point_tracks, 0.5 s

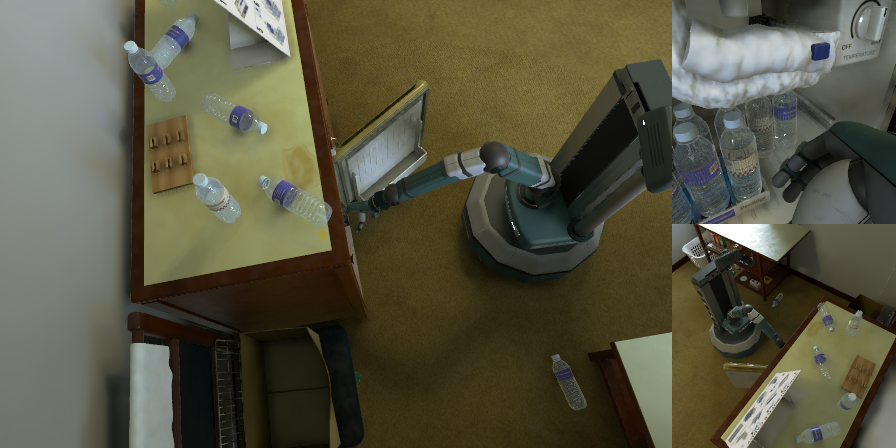R 60 10 1693, -23 80 55, -78 -49 39, 35, tips 15 20 124, 21 73 125, 4 69 125. Base. Camera 2001, -12 -35 -93
0: (358.4, 200.0, 1.627)
1: (356.0, 229.1, 1.682)
2: (344.8, 222.1, 1.704)
3: (0.015, 0.020, 0.124)
4: (0.021, 0.073, 0.125)
5: (0.004, 0.069, 0.125)
base: (0.000, 0.000, 0.000)

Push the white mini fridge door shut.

0: (354.8, 168.7, 1.526)
1: (354.0, 198.3, 1.594)
2: (345.8, 193.3, 1.612)
3: (0.015, 0.028, 0.124)
4: (0.021, 0.063, 0.125)
5: (0.004, 0.059, 0.125)
